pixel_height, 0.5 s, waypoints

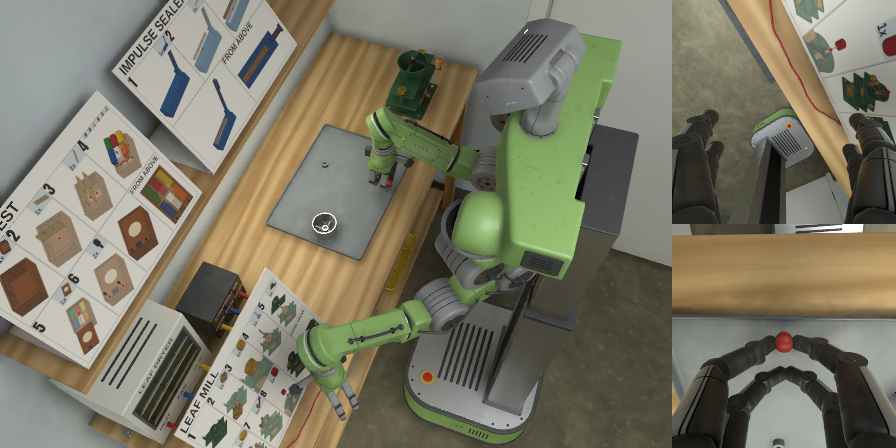R 20 1537 1071, -1 100 0, -40 -1 -92, 12, tips 19 -13 146, 18 15 146, -18 7 146, -18 -4 146. L -124 1432 432, 0 100 0, -55 0 83, 126, tips 18 74 147, 18 -74 147, -18 -74 147, -18 74 147. Base. Camera 1580, -7 85 52, 100 8 0

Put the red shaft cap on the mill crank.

R393116131500498499488t500512495i500483493m500485493r500515492 L330383148 B500500500
